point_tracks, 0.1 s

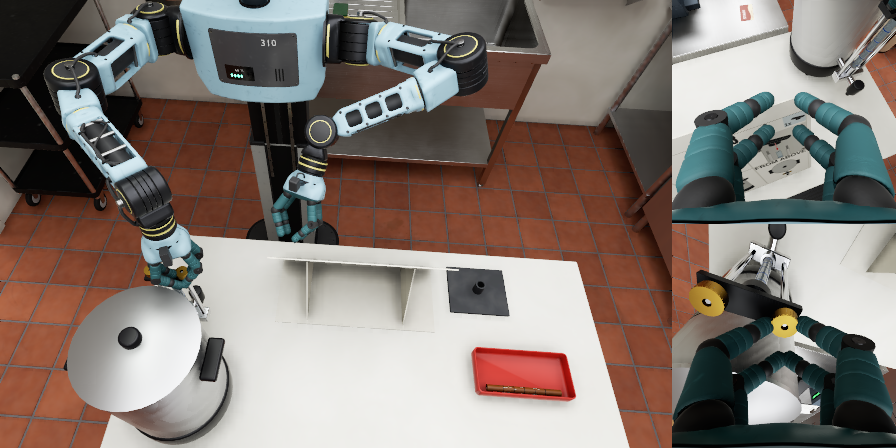R -305 106 871, 4 72 69, 95 -24 20, 17, tips 18 -16 130, 19 17 130, -19 5 126, -19 -5 126. L -94 18 941, -30 93 21, -92 -34 20, 17, tips 19 17 131, 19 -17 131, -19 -17 131, -19 17 131. Base. Camera 1984, 3 -57 -82
0: (161.9, 234.1, 0.788)
1: (171.1, 279.2, 0.867)
2: (190.2, 274.3, 0.874)
3: (0.018, -0.016, 0.130)
4: (0.019, 0.017, 0.130)
5: (-0.019, 0.005, 0.126)
6: (-0.019, -0.005, 0.126)
10: (307.3, 178.0, 0.916)
11: (283.2, 228.4, 0.945)
12: (298.8, 234.4, 0.937)
13: (0.019, 0.017, 0.131)
14: (0.019, -0.017, 0.131)
15: (-0.019, -0.017, 0.131)
16: (-0.019, 0.017, 0.131)
base: (0.000, 0.000, 0.000)

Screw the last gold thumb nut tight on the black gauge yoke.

0: (165.0, 233.7, 0.787)
1: (170.3, 274.1, 0.872)
2: (179.9, 277.8, 0.868)
3: (0.019, 0.011, 0.115)
4: (0.019, -0.025, 0.101)
5: (-0.019, -0.022, 0.106)
6: (-0.019, 0.021, 0.106)
10: (307.3, 177.8, 0.917)
11: (283.2, 228.1, 0.945)
12: (298.9, 234.2, 0.938)
13: (0.019, 0.016, 0.131)
14: (0.019, -0.016, 0.131)
